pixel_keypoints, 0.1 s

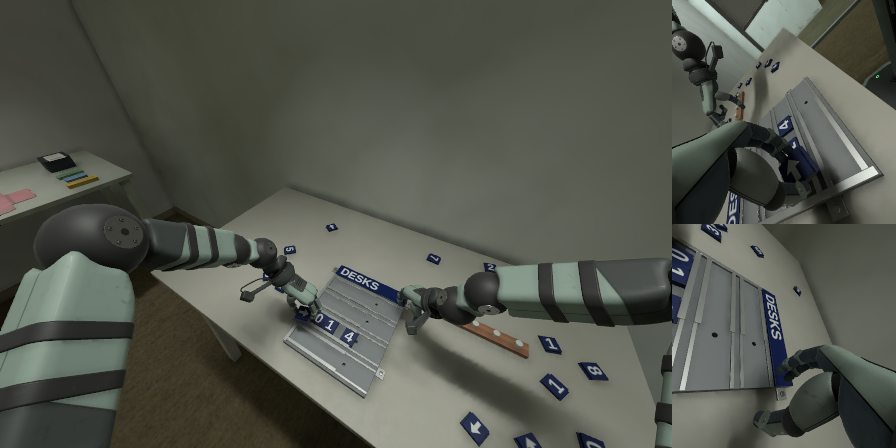R 191 234 630, -1 78 63, -25 -61 75, 47, tips 13 10 105, 20 69 105, 5 70 105, -9 34 55. L -83 230 621, -1 79 62, -96 -18 22, 32, tips 13 -16 104, 19 -61 105, 5 -61 105, -8 -34 49. Base. Camera 642, 0 -78 -62

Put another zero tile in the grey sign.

R604580520596641512588603523t500500500i500500500r500500500 L489599470483638473497646474t501485497i500507499m500507498r500500499 B500500500
